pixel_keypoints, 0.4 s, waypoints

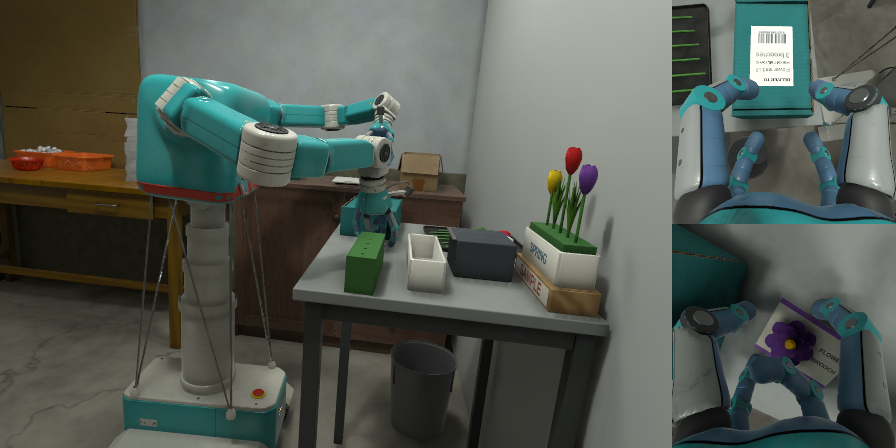R 95 34 1039, 8 91 42, -52 39 -76, 9, tips 0 -40 123, 40 0 127, 0 -17 79, -38 0 127. L 122 -200 1297, -20 85 -49, -78 -44 -45, 60, tips 0 36 124, 37 0 123, 0 -37 123, -36 0 123. Base. Camera 1043, 6 -98 -21

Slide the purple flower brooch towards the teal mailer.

R536446498544509507533523487t500500501i500500497m500545542r498500495 L545355500t500500500i500500500m500500500r500500500 B500500500
